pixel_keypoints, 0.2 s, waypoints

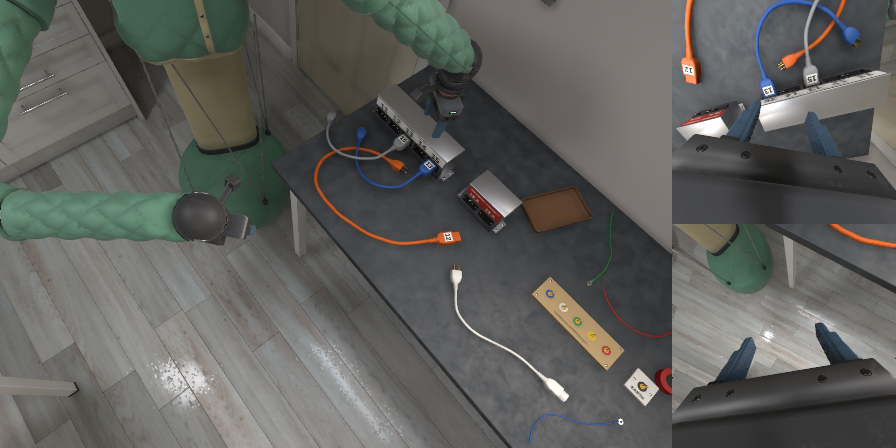R -235 4 917, 1 8 100, 98 21 -2, 84. L 251 -263 1051, -6 40 91, -18 -90 39, 62. Base. Camera 1053, 6 -40 -91

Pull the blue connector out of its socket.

R409485531403480529443498525 L618273529595308523610339530 B500500500
